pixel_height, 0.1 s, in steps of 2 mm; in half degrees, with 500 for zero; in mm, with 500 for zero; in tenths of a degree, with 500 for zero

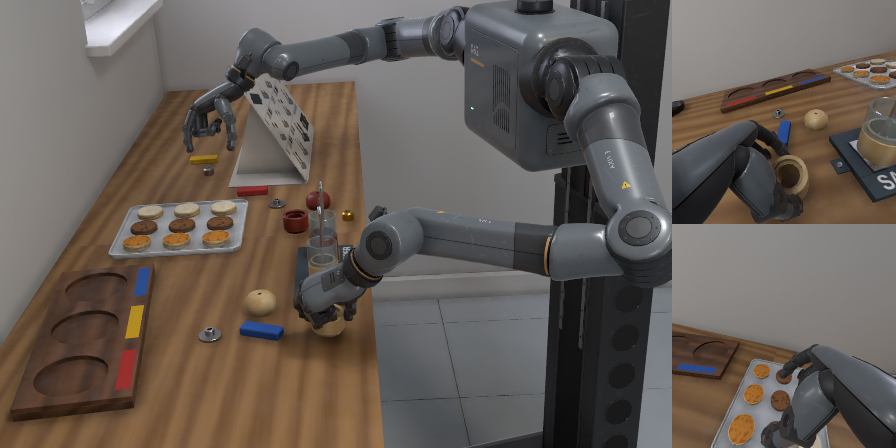R -290 567 1707, -2 91 -42, -98 5 17, 45, tips 17 5 124, 27 88 125, 6 44 75, -13 40 66. L -56 720 1249, 0 91 42, 99 -5 11, 31, tips 16 -12 124, 26 -76 125, 6 -44 65, -13 -41 58. Base. Camera 1610, -2 41 91, 100 6 0

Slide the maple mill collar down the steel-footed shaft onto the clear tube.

R210144521500500500500t500500500i500500500m500500499r500500499 L324297460500505500485t502485498i499513497m500500499r500500500 B500500500
